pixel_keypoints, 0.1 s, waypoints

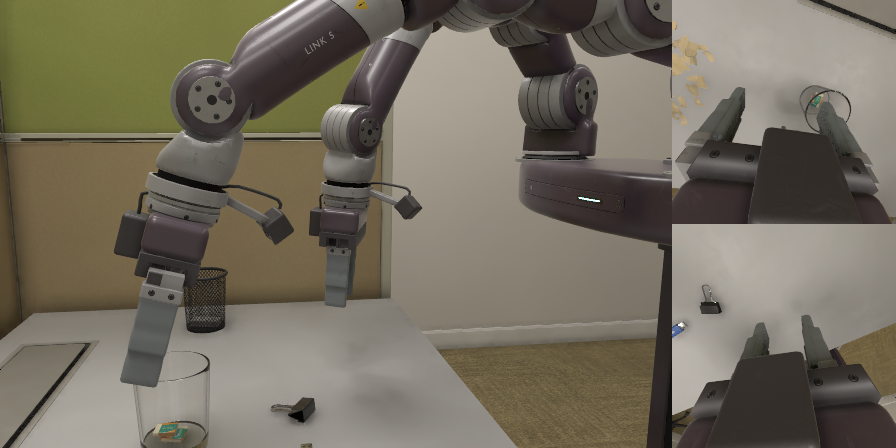R 5 94 791, -7 98 20, 19 -19 96, 44. L -168 109 507, -28 96 10, -23 -17 96, 94. Camera 335, 0 -99 -16

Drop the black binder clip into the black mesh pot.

R482523412464671412480645418 L345489498318649498306720497
